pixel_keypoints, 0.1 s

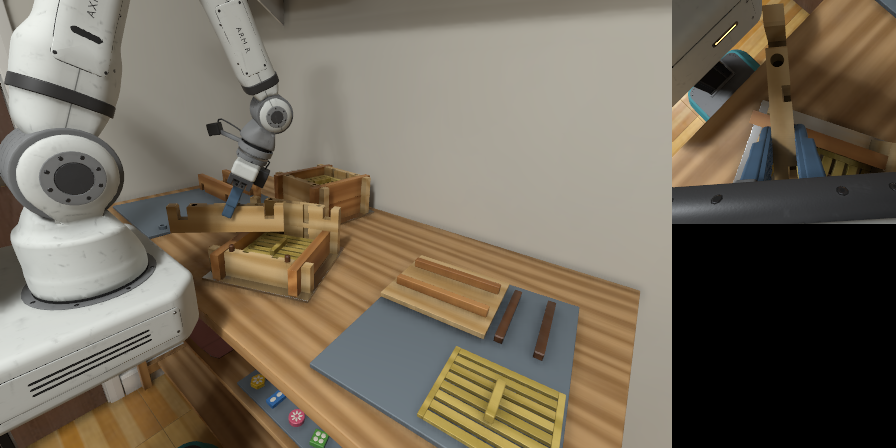R -228 -32 724, -46 83 31, -10 -40 91, 19. Base. Camera 413, 2 -92 -39

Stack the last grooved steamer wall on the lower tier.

R433414448409491478412486455 B500500500
